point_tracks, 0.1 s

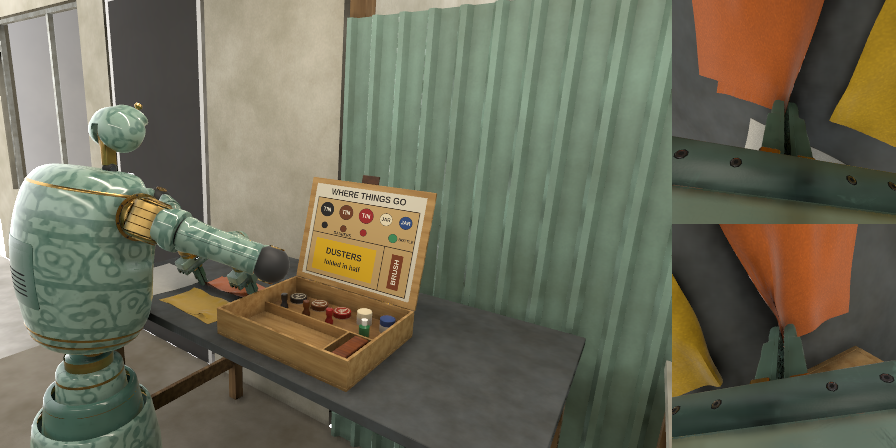R -267 234 1446, 20 83 52, 55 -53 64, 4. L -473 201 1567, 19 83 53, -55 53 -64, 3. Base. Camera 599, 4 -97 -23
0: (242.3, 265.7, 1.384)
1: (251.0, 296.7, 1.439)
2: (255.9, 292.1, 1.454)
10: (189.6, 252.9, 1.503)
11: (199.4, 281.6, 1.559)
12: (204.2, 277.7, 1.574)
base: (0.000, 0.000, 0.000)

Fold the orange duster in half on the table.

0: (242.2, 265.4, 1.383)
1: (249.5, 297.7, 1.433)
2: (257.2, 290.4, 1.457)
10: (189.5, 252.4, 1.502)
11: (197.7, 282.5, 1.554)
12: (205.6, 275.9, 1.578)
